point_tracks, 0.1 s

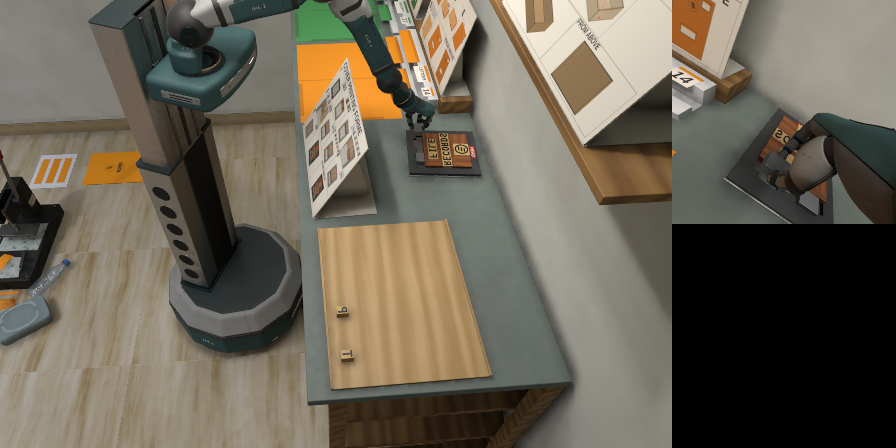R 267 -318 1676, -1 51 86, 100 5 -2, 11, tips 15 29 124, 15 65 126, 6 45 63. Base. Camera 1172, 0 -63 -77
0: (422.8, 98.6, 1.573)
1: (412.3, 125.0, 1.676)
2: (421.9, 125.4, 1.676)
3: (0.015, 0.029, 0.124)
4: (0.015, 0.065, 0.126)
5: (0.006, 0.045, 0.063)
base: (0.000, 0.000, 0.000)

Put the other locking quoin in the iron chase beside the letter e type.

0: (424.8, 104.4, 1.580)
1: (416.1, 130.6, 1.683)
2: (422.2, 130.9, 1.682)
3: (0.016, 0.038, 0.122)
4: (0.016, 0.054, 0.123)
5: (0.006, 0.044, 0.063)
